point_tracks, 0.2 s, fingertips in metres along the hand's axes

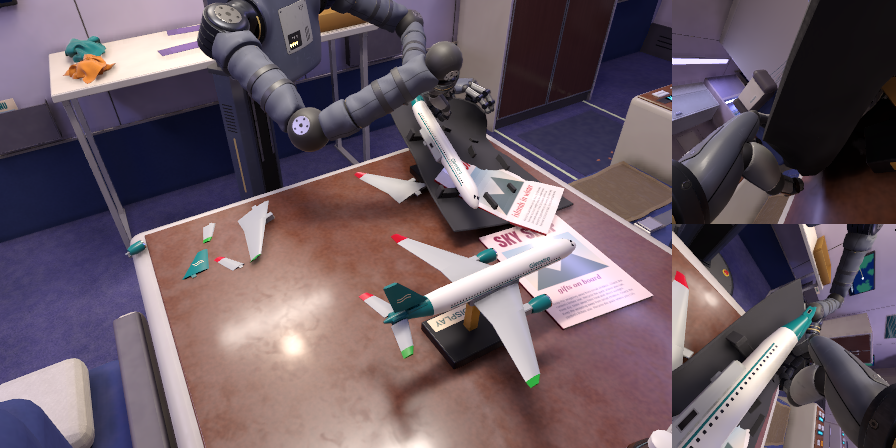R 262 -255 1182, 49 60 64, -32 -55 77, 0, tips 13 47 117, 22 54 121, 6 57 121, -10 43 56, -22 42 51. L 378 -291 1332, 58 82 5, -48 29 83, 75, tips 15 -2 124, 24 -92 125, 6 -91 125, -10 -40 66, -21 -39 59. Base. Camera 1444, -7 -78 -62
0: (426.0, 76.9, 1.105)
1: (446.6, 118.0, 1.174)
2: (442.5, 114.7, 1.189)
3 thumb: (0.013, 0.047, 0.117)
4 index: (0.022, 0.054, 0.121)
5 middle: (0.006, 0.057, 0.121)
6 ring: (-0.010, 0.043, 0.056)
7 little: (-0.022, 0.042, 0.051)
10: (449.9, 78.1, 1.326)
11: (462.8, 123.1, 1.371)
12: (488.0, 106.6, 1.293)
13 thumb: (0.015, -0.002, 0.124)
14 index: (0.024, -0.092, 0.125)
15 middle: (0.006, -0.091, 0.125)
16 ring: (-0.010, -0.040, 0.066)
17 little: (-0.021, -0.039, 0.059)
base: (0.000, 0.000, 0.000)

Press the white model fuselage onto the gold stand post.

0: (427.8, 80.7, 1.111)
1: (447.9, 120.7, 1.182)
2: (443.6, 117.4, 1.197)
3 thumb: (0.016, 0.042, 0.121)
4 index: (0.022, 0.056, 0.123)
5 middle: (0.006, 0.056, 0.123)
6 ring: (-0.010, 0.042, 0.061)
7 little: (-0.021, 0.040, 0.055)
10: (449.5, 78.7, 1.324)
11: (462.5, 123.6, 1.370)
12: (487.4, 107.3, 1.292)
14 index: (0.025, -0.089, 0.126)
